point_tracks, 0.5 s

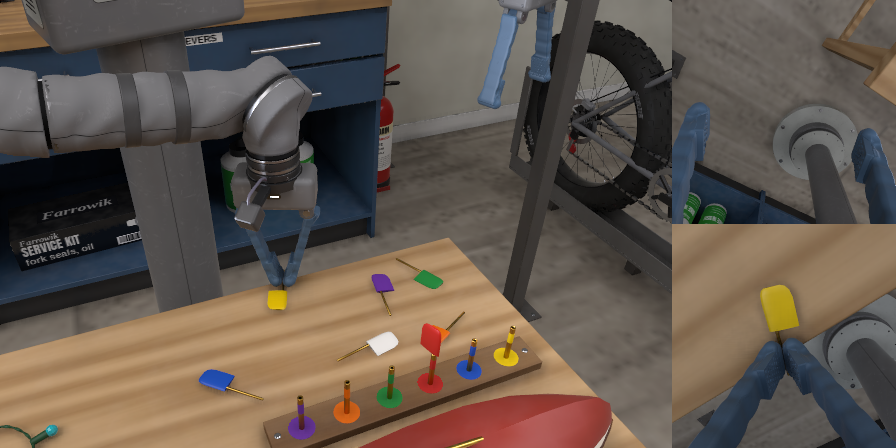R -72 68 799, 1 82 58, -100 -2 5, 1. L 266 -205 867, 0 82 58, -71 41 -57, 124. Camera 532, 0 -81 -58
0: (275.8, 198.4, 0.730)
1: (289.7, 272.8, 0.798)
2: (274.6, 272.5, 0.799)
10: (530.3, 0.2, 0.797)
11: (487.6, 98.3, 0.825)
12: (539.8, 71.6, 0.908)

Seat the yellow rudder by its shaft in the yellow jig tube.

0: (248.3, 196.9, 0.720)
1: (267.7, 267.4, 0.797)
2: (243.2, 271.9, 0.789)
10: (530.2, 0.3, 0.797)
11: (487.5, 98.4, 0.825)
12: (539.8, 71.6, 0.908)
